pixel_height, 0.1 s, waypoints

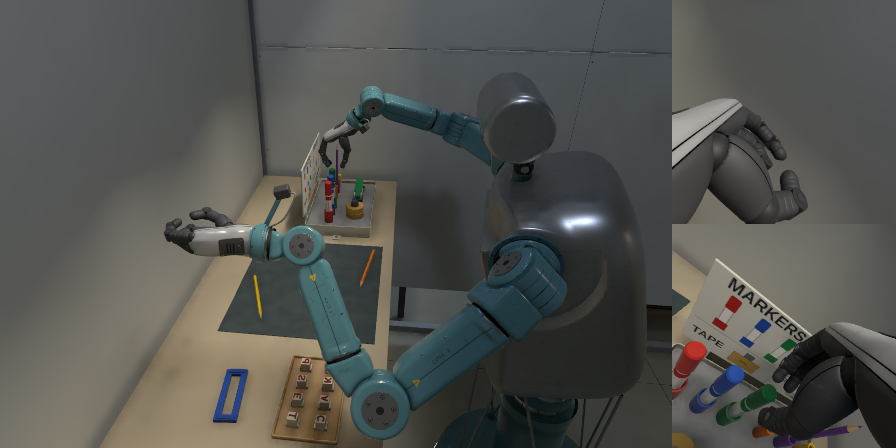R -7 596 1400, -1 100 0, -95 -1 30, 30, tips 15 24 125, 22 69 125, 4 69 125. L -269 418 747, -73 -6 68, 68 -2 73, 7, tips 18 -31 106, 18 -63 108, 6 -44 74. Base. Camera 776, 0 50 87, 100 1 0

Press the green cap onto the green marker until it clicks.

R339164173501500500501t500499500i500501500m500500500 L182217358500500500501t500500501i500500500m500500500 B500500500
